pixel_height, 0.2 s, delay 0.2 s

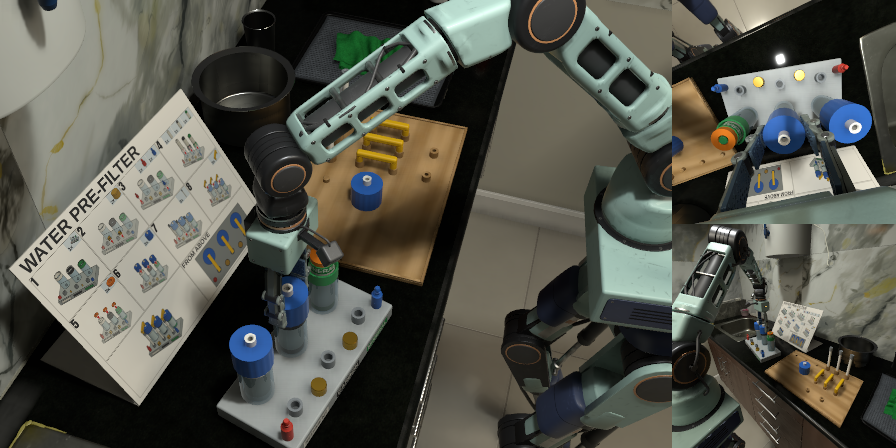R -67 921 659, 0 100 0, -41 0 -91, 58. Base. Camera 1082, 0 75 66, 100 0 0

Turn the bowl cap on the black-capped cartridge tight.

R287296161500599500491
